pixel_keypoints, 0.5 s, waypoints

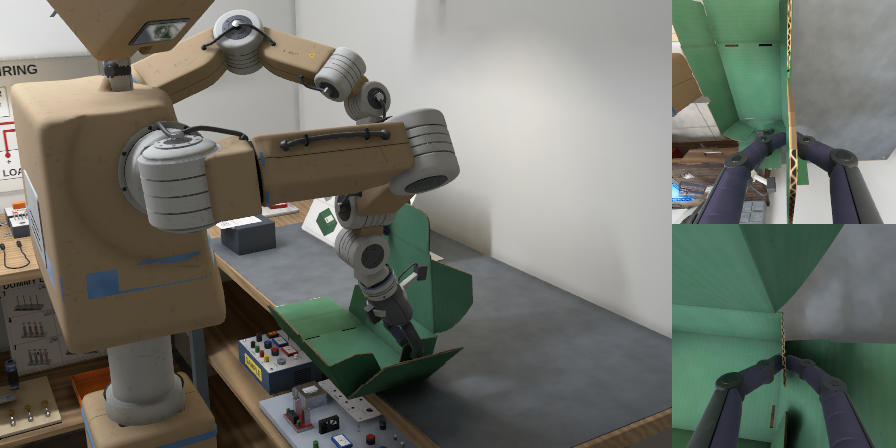R 129 216 1266, 38 76 53, 50 32 -81, 0, tips 0 -7 144, 0 6 146. L 94 8 1364, 16 99 4, 89 -16 43, 0, tips 0 11 144, 0 -2 144. Base. Camera 659, -2 -95 -30

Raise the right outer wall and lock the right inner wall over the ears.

R544629501565698500571706500t500524485i500463473 L539408500553503500544505500t500476487i500533475
